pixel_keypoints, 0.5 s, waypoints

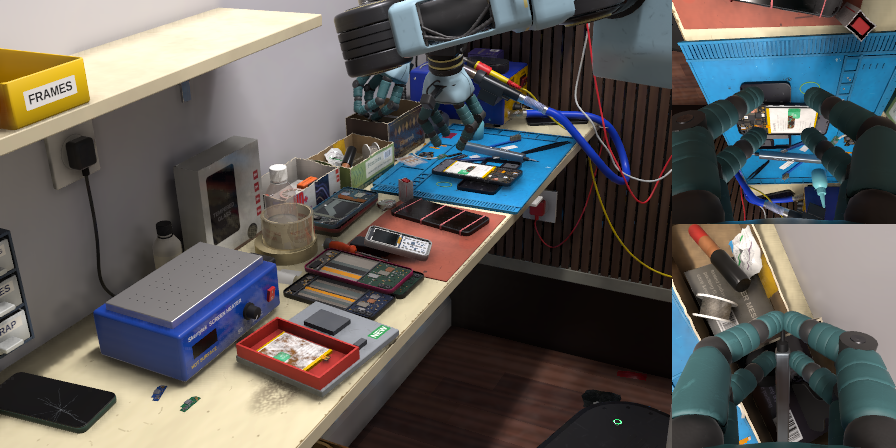R 62 -231 1766, -47 84 28, -56 -53 63, 0, tips 19 -6 130, 19 6 130, -19 11 131, -19 -13 131. L 209 -157 1562, 16 81 57, -85 -18 50, 29, tips 18 23 131, 19 -23 131, -19 -22 131, -19 22 131. Base. Camera 645, -5 -91 -42

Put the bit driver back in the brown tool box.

R558258503533340502525332504t500506497i500490495m500487494r500513495 L609278500604366499626371501t500500500i500500500m500500500r500500500 B500500500
